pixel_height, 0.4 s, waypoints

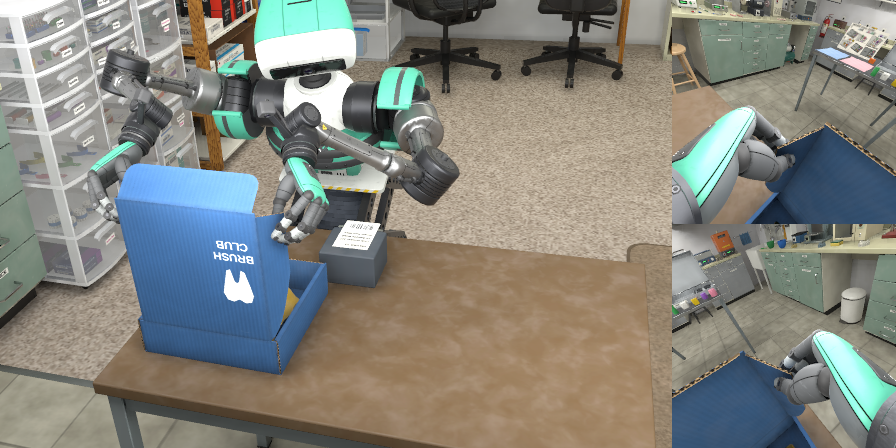R -414 640 1218, 29 64 -71, -93 2 -37, 0, tips 14 41 124, 19 53 125, 1 52 123, -12 52 121, -28 51 109. L -130 647 1130, -53 67 -52, -69 1 72, 0, tips 16 -39 124, 21 -51 126, 4 -51 124, -13 -49 121, -27 -49 109. Base. Camera 926, -3 49 87, 100 5 0

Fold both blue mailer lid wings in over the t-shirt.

R123212283501516500501t500532482i500484493m503489494r501498499l500501500 L276231278500498500501t505466481i498522490m500506497r501505497l500500500 B500500500
